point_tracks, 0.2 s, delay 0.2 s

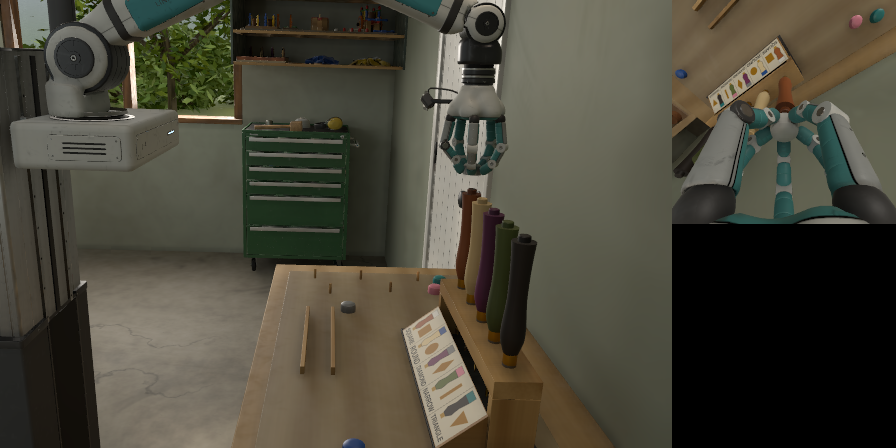R 256 -108 1094, -1 97 25, 100 -1 4, 28, tips 0 -22 146, 22 -7 146, 13 18 146, -13 18 146, -20 -7 145. Base. Camera 1418, 3 -96 -27
0: (475.6, 100.1, 1.064)
1: (458.7, 165.4, 1.093)
2: (484.1, 165.4, 1.095)
3: (0.000, -0.022, 0.146)
4: (0.022, -0.007, 0.146)
5: (0.013, 0.018, 0.146)
6: (-0.013, 0.018, 0.146)
7: (-0.020, -0.007, 0.145)
base: (0.000, 0.000, 0.000)

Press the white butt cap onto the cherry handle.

0: (476.1, 105.8, 1.068)
1: (463.3, 170.7, 1.098)
2: (480.9, 170.6, 1.100)
3: (0.000, -0.003, 0.135)
4: (-0.004, 0.003, 0.130)
5: (-0.003, -0.006, 0.128)
6: (0.002, -0.003, 0.130)
7: (0.002, 0.001, 0.131)
